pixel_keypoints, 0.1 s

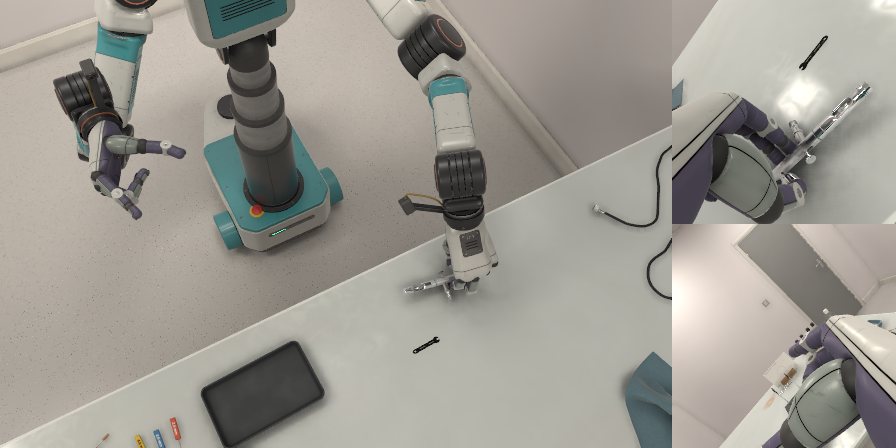R -258 -59 880, 93 35 -14, -38 81 -46, 65, tips 15 -10 122, 16 103 119, 7 36 87, -9 31 78, -19 32 70. L 212 85 1092, 3 32 95, -28 -91 31, 23, tips 15 -29 122, 23 -67 123, 6 -67 123, -8 -29 65, -17 -31 57. Camera 1928, -1 -46 -89

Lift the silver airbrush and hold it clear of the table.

R248395500336402501304474499t500500500i500500500m500500501r500500500l501500500 L629553499612554499617576507t500491497i500504499m500506498r500500498l501500501
